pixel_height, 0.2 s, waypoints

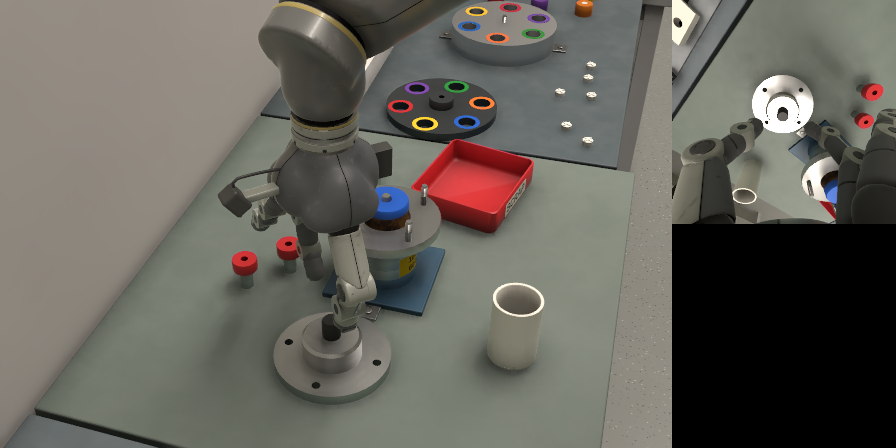R -21 606 692, -1 100 0, -39 -1 92, 56, tips 0 -40 176, 30 121 161, 0 39 178, -30 121 160. Camera 711, -1 61 79, 100 2 0

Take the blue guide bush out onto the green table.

R334239152500518499505t500497500i500505496m500502500r500505496
